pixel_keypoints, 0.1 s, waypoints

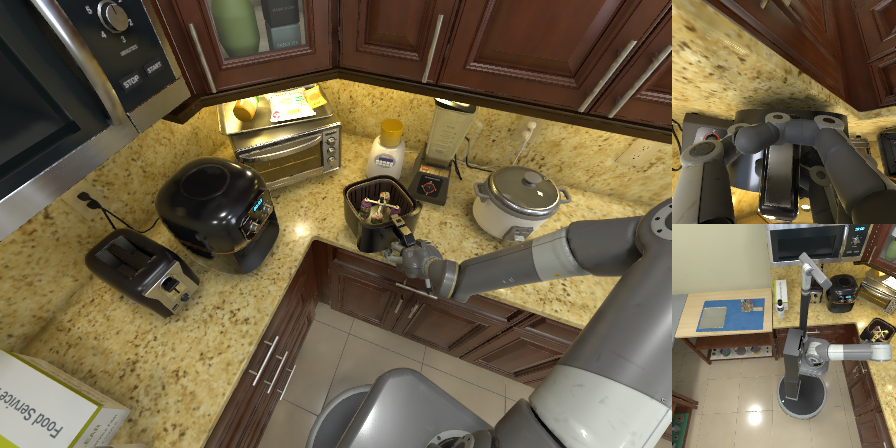R 218 82 928, -22 -19 96, -95 24 -17, 47, tips 0 -31 167, 30 -26 111, 0 40 178, -30 -22 140. Base. Head 37 54. Camera 932, 0 -59 -81

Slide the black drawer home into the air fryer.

R585559494576532493554542489t500500500i500504509m500500500r500494485 B500500500 E498500
